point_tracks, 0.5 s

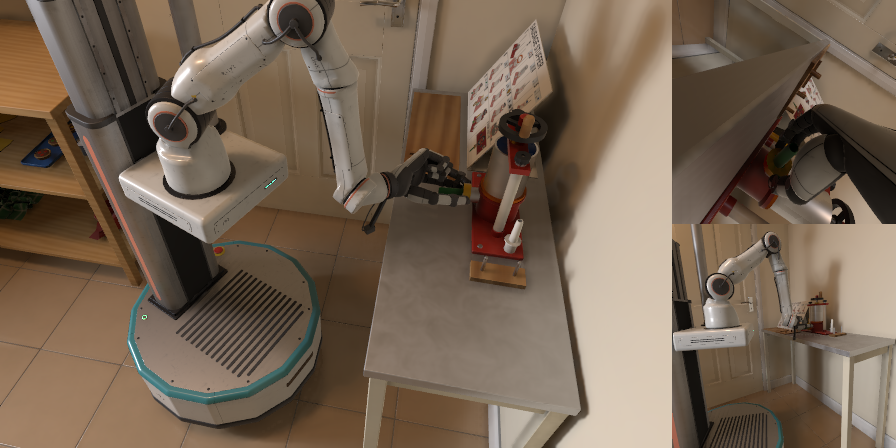R 314 -82 1190, 97 23 -4, 19 -62 76, 43, tips 20 30 176, 34 96 178, 9 94 177, -14 58 83, -31 58 75. Base. Camera 1594, -1 -70 -71
0: (413.5, 179.2, 1.195)
1: (460.6, 197.6, 1.165)
2: (460.2, 183.1, 1.214)
3: (0.020, 0.030, 0.176)
4: (0.034, 0.096, 0.178)
5: (0.009, 0.094, 0.177)
6: (-0.014, 0.058, 0.083)
7: (-0.031, 0.058, 0.075)
base: (0.000, 0.000, 0.000)

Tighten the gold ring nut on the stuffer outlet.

0: (413.6, 181.0, 1.190)
1: (460.4, 197.9, 1.176)
2: (461.4, 182.5, 1.199)
3: (0.026, 0.061, 0.168)
4: (0.032, 0.080, 0.174)
5: (0.008, 0.079, 0.172)
6: (-0.015, 0.061, 0.079)
7: (-0.031, 0.059, 0.072)
